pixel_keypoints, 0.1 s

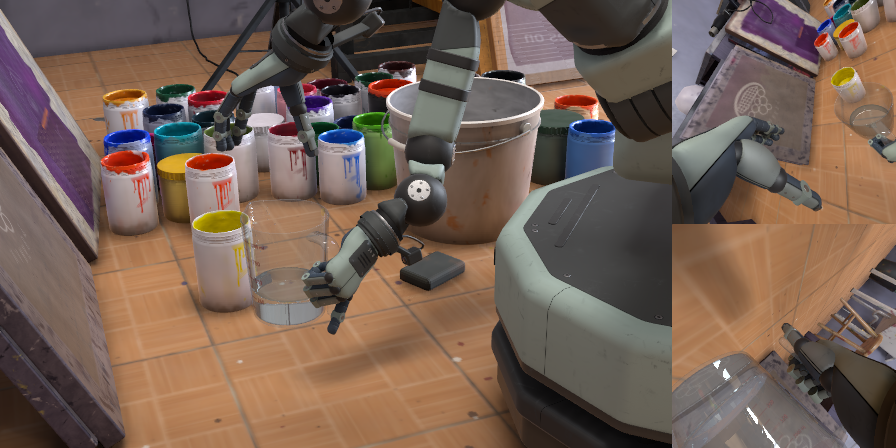R -48 90 1248, -86 29 42, -15 64 -76, 0, tips 56 80 66, 19 38 54, 4 37 50, -11 35 45. L -72 -90 1045, 4 91 41, 90 15 -42, 81, tips 13 10 103, 18 -89 104, 3 -89 105, -11 -90 102. Camera 710, -4 -91 -41

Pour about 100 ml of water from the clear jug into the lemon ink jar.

R547590508469618508467633508t499500500i500501497m500501498r500502498 L427219500475386500397371500
